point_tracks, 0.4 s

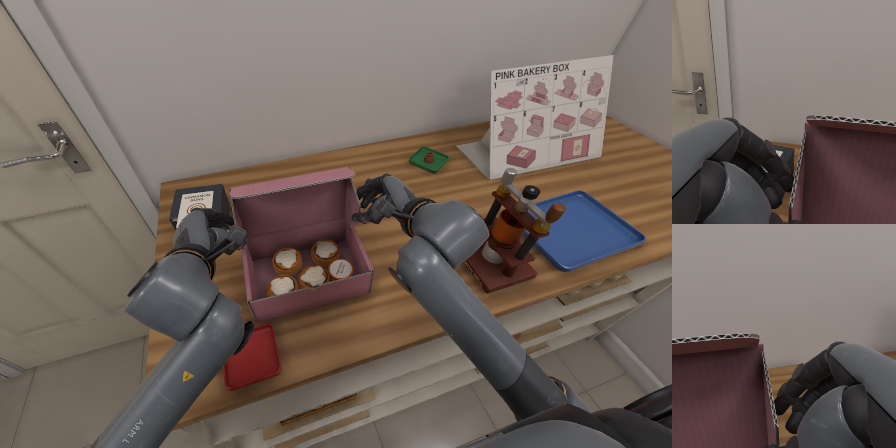R 48 -31 608, -61 27 74, 22 -84 49, 24, tips 18 26 123, 26 70 125, 6 64 124, -14 63 120. L -182 16 559, 34 8 94, 71 63 -31, 23, tips 18 -27 123, 26 -69 125, 6 -64 124, -14 -64 121. Base. Head -17 47. Camera 1466, 0 -68 -73
0: (408.4, 184.6, 0.519)
1: (357.7, 216.3, 0.597)
2: (361.8, 197.7, 0.619)
3: (0.018, 0.026, 0.123)
4: (0.026, 0.070, 0.125)
5: (0.006, 0.064, 0.124)
6: (-0.014, 0.063, 0.120)
10: (179.1, 227.9, 0.446)
11: (240.6, 239.9, 0.552)
12: (225.7, 224.3, 0.565)
13: (0.018, -0.027, 0.123)
14: (0.026, -0.069, 0.125)
15: (0.006, -0.064, 0.124)
16: (-0.014, -0.064, 0.121)
base: (0.000, 0.000, 0.000)
head: (-0.290, 0.824)

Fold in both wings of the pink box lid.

0: (405.3, 184.0, 0.520)
1: (355.8, 222.7, 0.592)
2: (357.7, 196.1, 0.620)
3: (0.017, 0.020, 0.124)
4: (0.026, 0.077, 0.123)
5: (0.006, 0.073, 0.124)
6: (-0.015, 0.074, 0.121)
10: (181.7, 226.0, 0.448)
11: (245.7, 245.4, 0.549)
12: (228.6, 220.8, 0.569)
13: (0.017, -0.019, 0.124)
14: (0.027, -0.078, 0.123)
15: (0.006, -0.073, 0.124)
16: (-0.015, -0.073, 0.121)
head: (-0.289, 0.824)
